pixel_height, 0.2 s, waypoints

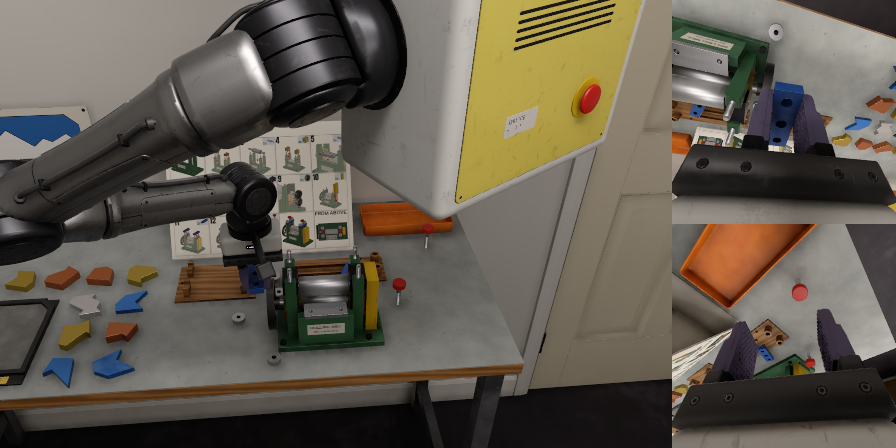R 198 642 1122, 1 100 0, 90 -1 -43, 62. L -140 635 750, 0 100 1, -99 0 -15, 24. Base. Camera 830, 0 57 82, 100 1 0

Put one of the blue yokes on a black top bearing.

R426170188500500500500 L275254215500505500476 B500501500
